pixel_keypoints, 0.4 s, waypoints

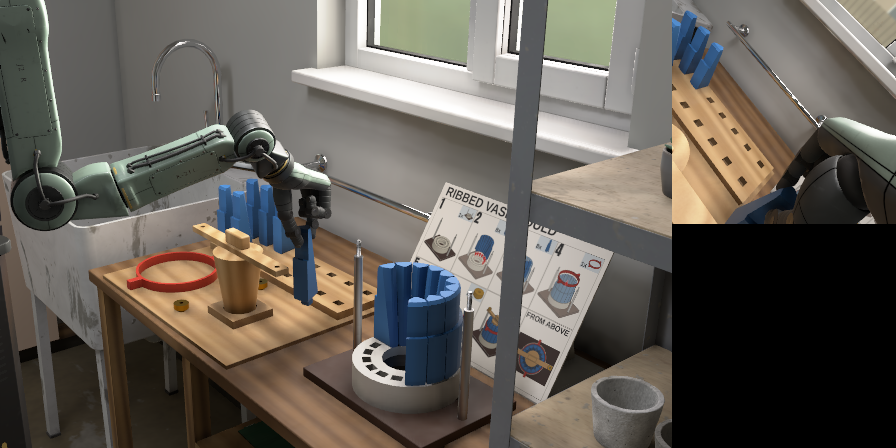R -59 19 1645, 13 92 36, 58 -36 73, 10, tips 20 36 148, 21 75 150, 8 54 75, -13 51 67. Camera 814, 0 -94 -35

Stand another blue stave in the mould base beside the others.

R485454415491554419497546416t502519494i503481493m500499501r500500500
